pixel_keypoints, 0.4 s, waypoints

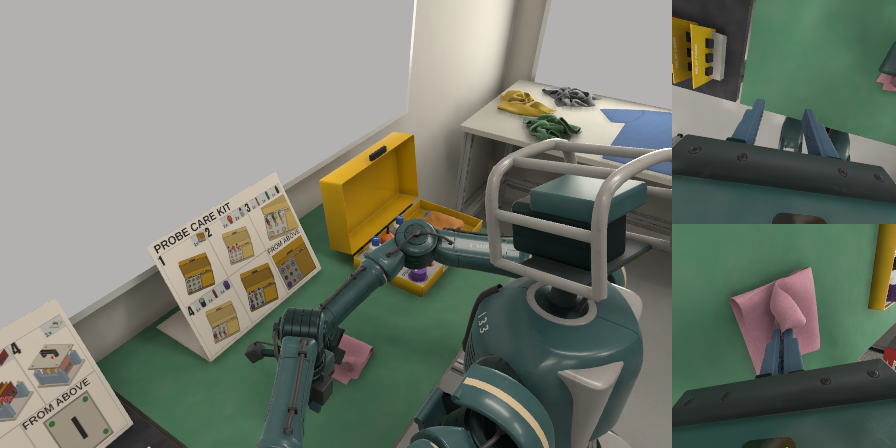R 0 295 1213, 30 35 89, 40 -89 21, 3. L -52 328 912, -1 83 56, 52 -48 71, 49. Base. Camera 1753, 0 -83 -56

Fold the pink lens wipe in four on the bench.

R482684499497700500500690499 L467716501480765500457809500 B500500500
